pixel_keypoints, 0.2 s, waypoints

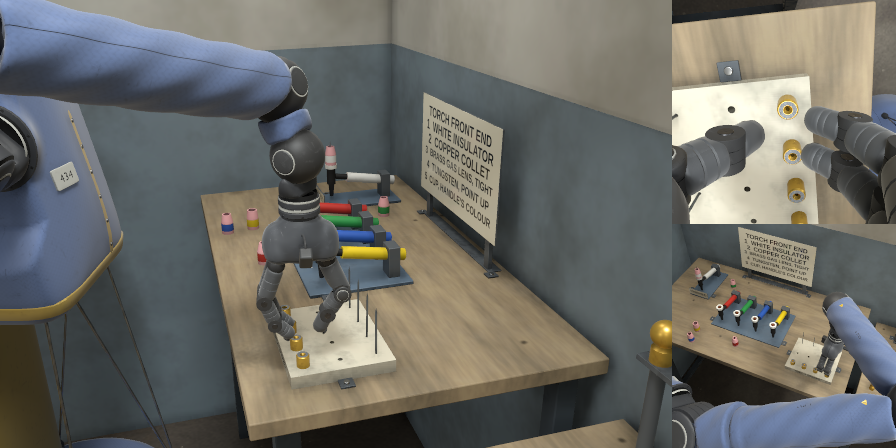R -50 149 1007, 1 92 38, -100 5 -8, 28, tips 0 -26 177, 15 24 178, -15 25 178. Base. Camera 611, -2 -93 -37

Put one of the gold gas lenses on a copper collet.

R464543500484648499450650499t500500500i500500500m500500500 B500500500
